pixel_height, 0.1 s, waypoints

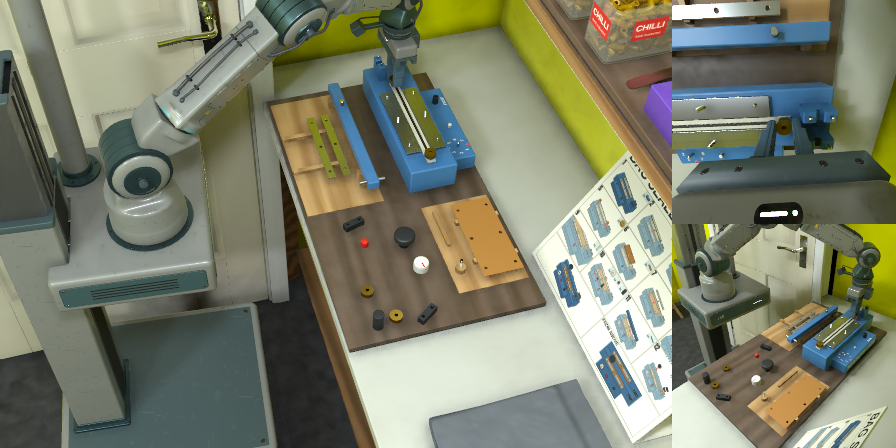R 123 1278 1511, 0 100 0, -31 0 95, 22. Camera 1383, 0 76 65, 100 0 0

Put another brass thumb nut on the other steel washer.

R394075105500557500478
